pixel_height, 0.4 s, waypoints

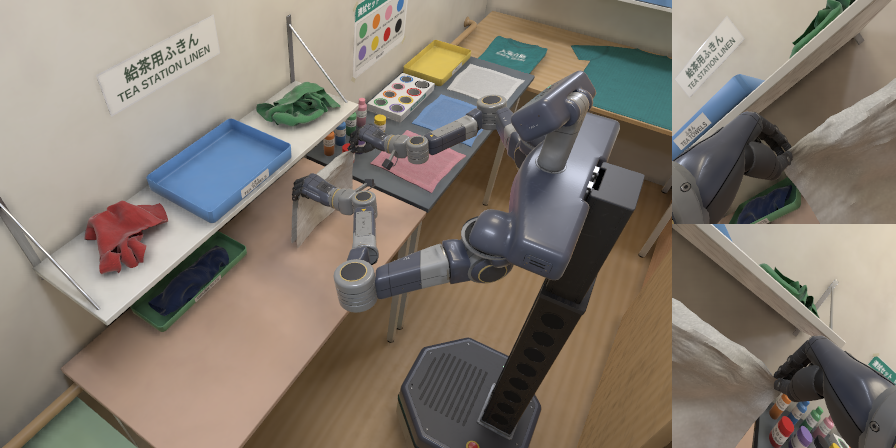R 58 1053 1365, -55 74 37, -62 -67 42, 0, tips 15 39 125, 21 50 126, 4 50 125, -13 47 122, -28 49 109. L -95 1052 1140, -55 75 37, 62 66 -42, 0, tips 16 -44 122, 20 -59 125, 4 -56 125, -12 -52 121, -28 -53 110. Base. Camera 1279, 0 72 69, 100 0 0

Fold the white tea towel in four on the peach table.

R351147227t504530487i498484493m501494497r500501500l500501500 L302193228t501484493i500515494m501505497r500500500l500499500 B500500500
